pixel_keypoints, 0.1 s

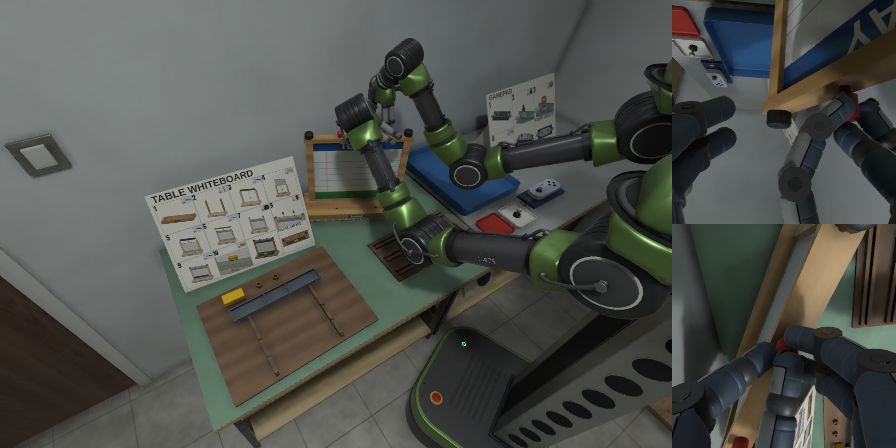R 132 -295 1035, 0 70 71, 52 61 -60, 5, tips 0 -13 145, 12 9 146, -12 9 146. L 151 -273 998, 64 14 75, -51 -65 56, 66, tips 0 43 145, 12 -40 147, -12 -40 147. Base. Camera 874, 1 -68 -73

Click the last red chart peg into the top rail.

R545299500540354498543357503t500507497i500495498m500493497 L526344508541357504557376508t500498500i500500500m500500500 B500500500
